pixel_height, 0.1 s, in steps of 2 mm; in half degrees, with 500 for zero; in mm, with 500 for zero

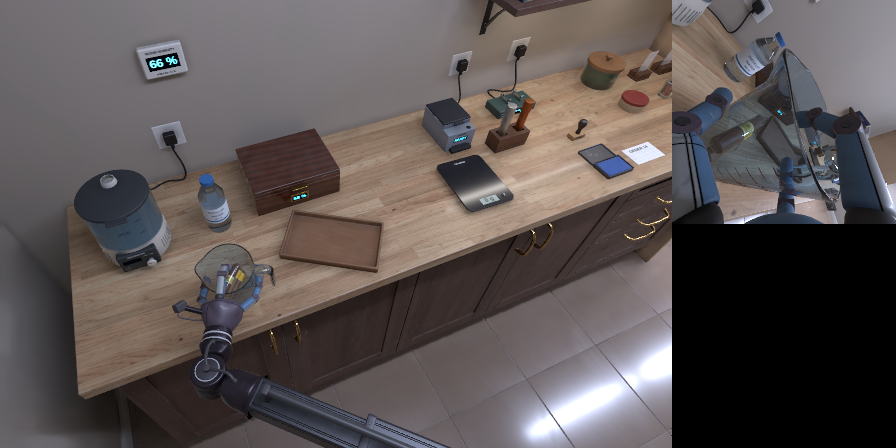R -239 864 543, -2 5 100, 86 -50 4, 90, tips 0 -70 146, 16 9 141, -59 40 146. Camera 1934, 1 78 62, 100 -1 0

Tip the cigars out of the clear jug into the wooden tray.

R257261535500507494485t500521502i500500500m519472501
